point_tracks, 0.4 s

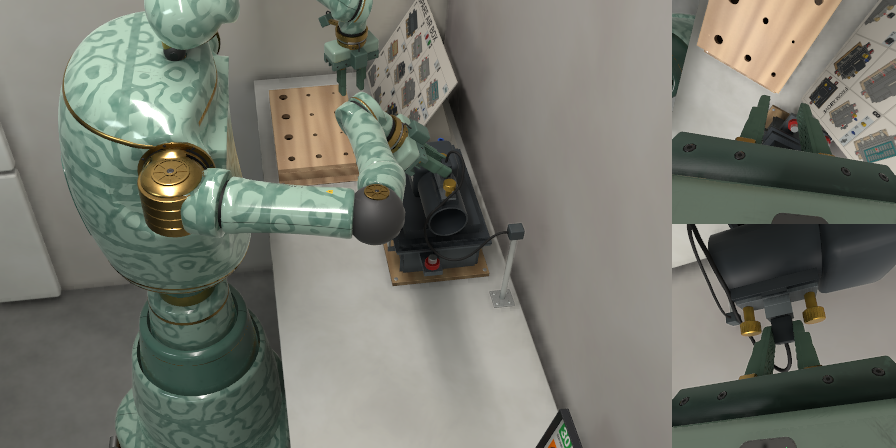R 204 -113 1665, 77 38 51, -12 -71 70, 22. L 34 -308 1938, 1 70 72, 89 -33 31, 34. Base. Camera 1397, -1 -70 -72
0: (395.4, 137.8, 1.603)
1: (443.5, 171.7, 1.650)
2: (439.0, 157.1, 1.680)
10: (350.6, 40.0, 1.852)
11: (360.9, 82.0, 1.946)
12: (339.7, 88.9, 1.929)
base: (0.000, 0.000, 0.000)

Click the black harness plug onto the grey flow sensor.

0: (395.2, 137.1, 1.602)
1: (444.1, 173.7, 1.644)
2: (438.0, 154.0, 1.684)
10: (350.3, 40.0, 1.852)
11: (360.7, 82.0, 1.946)
12: (339.5, 88.9, 1.929)
